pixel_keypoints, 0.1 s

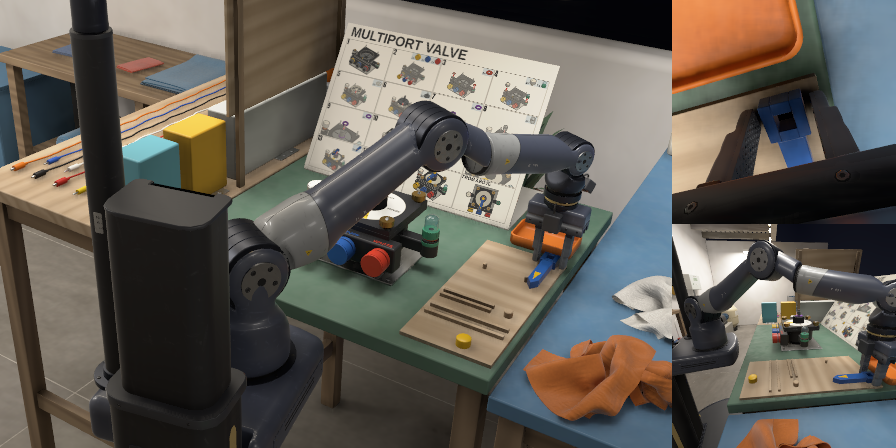R 421 67 1688, -4 88 47, 85 28 -44, 43. Base. Camera 870, 4 -88 -48

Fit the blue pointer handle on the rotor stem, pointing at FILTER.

R722470500696542500727557500 B500500500
